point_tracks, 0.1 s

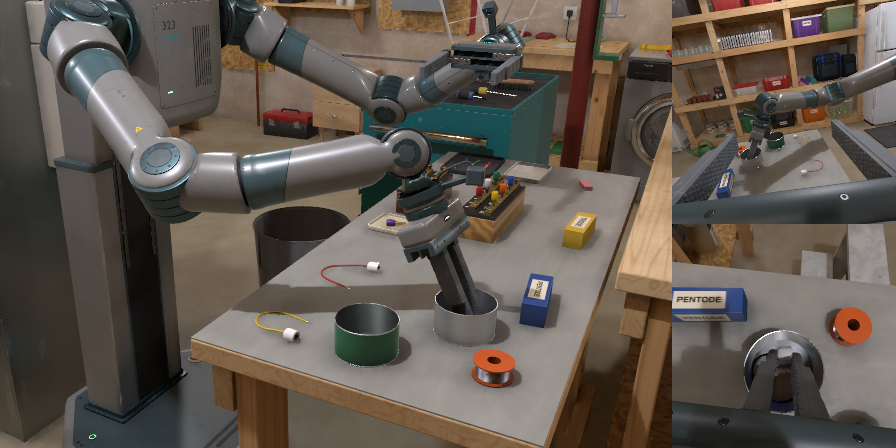R 195 136 997, 38 92 11, -51 31 -80, 19. L 229 -278 1278, -51 42 -75, -86 -19 48, 128. Camera 514, 1 -93 -37
0: (439.3, 241.5, 0.984)
1: (474.6, 311.5, 1.013)
2: (464.9, 323.0, 0.981)
10: (480.8, 57.8, 1.368)
11: (421.6, 70.1, 1.313)
12: (497.0, 76.7, 1.243)

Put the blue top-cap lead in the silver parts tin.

0: (439.3, 242.3, 0.984)
1: (472.2, 315.0, 1.006)
2: (467.3, 320.9, 0.990)
10: (480.8, 57.8, 1.368)
11: (421.6, 70.2, 1.313)
12: (497.0, 76.7, 1.243)
